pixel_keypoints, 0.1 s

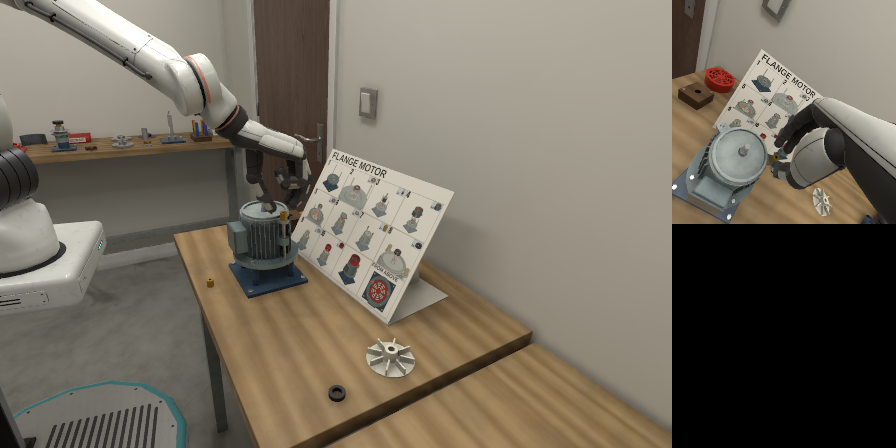R -118 -49 830, 6 88 46, 85 -29 44, 24, tips 21 44 177, 34 89 178, 9 90 178, -14 58 93, -31 56 84. Base. Camera 512, 3 -91 -41

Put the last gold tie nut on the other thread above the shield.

R437382499436467501453460497t500500500i500500500m500500500r500499501l500500500 B500500500
